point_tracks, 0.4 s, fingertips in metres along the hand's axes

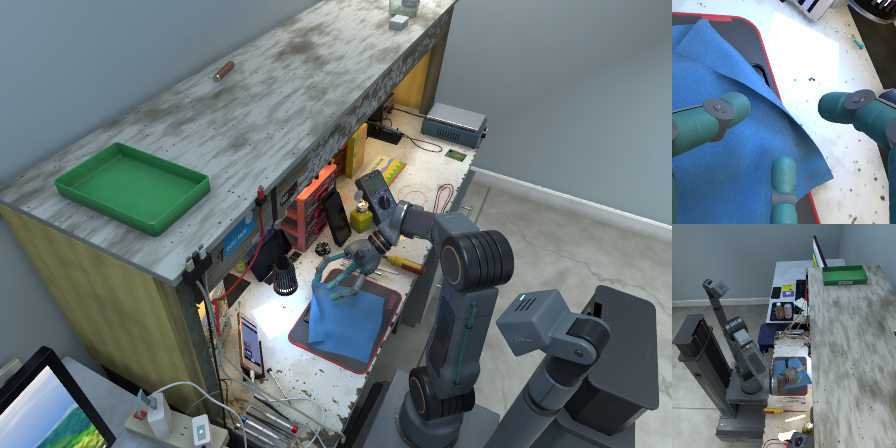R -18 153 1113, -75 65 8, -46 -61 64, 50, tips 0 -33 147, 29 16 147, -29 16 147. Camera 1689, 4 -73 -68
0: (364.8, 253.5, 1.103)
1: (334.4, 295.1, 1.090)
2: (321.6, 275.2, 1.135)
3 thumb: (0.000, -0.033, 0.147)
4 index: (0.029, 0.016, 0.147)
5 middle: (-0.029, 0.016, 0.147)

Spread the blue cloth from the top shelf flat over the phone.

0: (358.9, 260.6, 1.113)
1: (331.3, 303.8, 1.094)
2: (314.1, 283.0, 1.124)
4 index: (0.028, 0.016, 0.147)
